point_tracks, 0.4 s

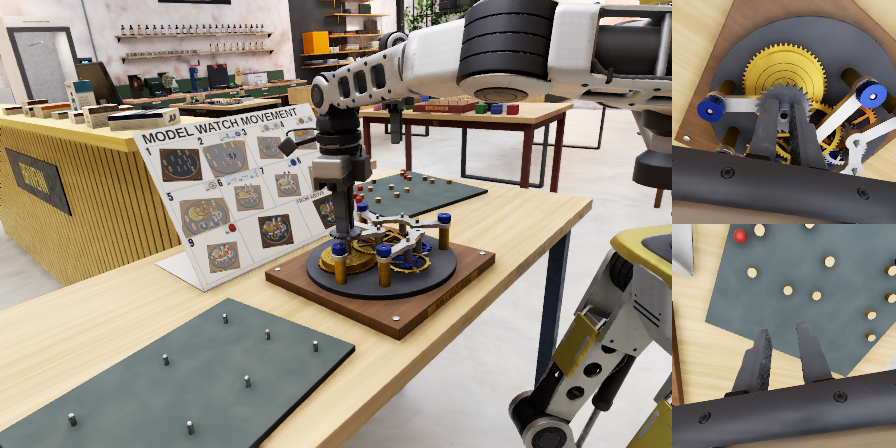R 149 -212 1076, 8 93 35, 30 -36 88, 25. L 15 -1 729, 7 93 36, 39 -36 85, 12. Base. Camera 363, -7 -93 -36
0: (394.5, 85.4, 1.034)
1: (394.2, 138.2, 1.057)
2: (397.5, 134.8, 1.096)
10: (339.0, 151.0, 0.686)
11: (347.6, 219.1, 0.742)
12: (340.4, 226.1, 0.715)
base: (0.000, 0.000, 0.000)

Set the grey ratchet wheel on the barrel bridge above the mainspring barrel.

0: (394.5, 85.4, 1.034)
1: (394.2, 138.2, 1.056)
2: (397.5, 134.7, 1.096)
10: (339.2, 153.2, 0.687)
11: (349.0, 219.8, 0.749)
12: (339.2, 229.5, 0.711)
